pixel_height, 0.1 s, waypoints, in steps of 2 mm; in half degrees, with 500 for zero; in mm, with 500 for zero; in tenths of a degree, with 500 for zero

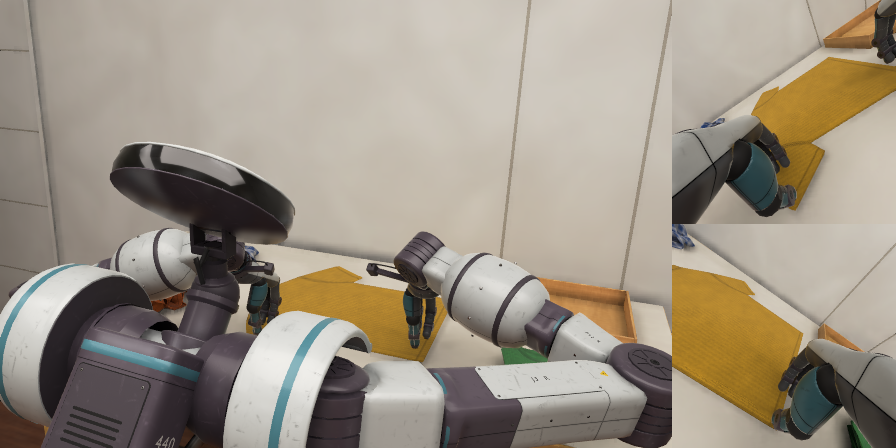R 198 632 1223, 0 100 0, 35 0 94, 30, tips 21 33 153, 30 83 154, 6 83 154. L -152 630 1261, 0 100 0, -35 0 -94, 30, tips 22 -33 153, 30 -83 154, 6 -84 155. Base. Camera 1487, 1 30 96, 100 -3 0

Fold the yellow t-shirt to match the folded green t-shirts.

R417337423500500500500t500500500i500500500m500500500 L264327422500500500501t500501500i500500500m500500500 B500500500
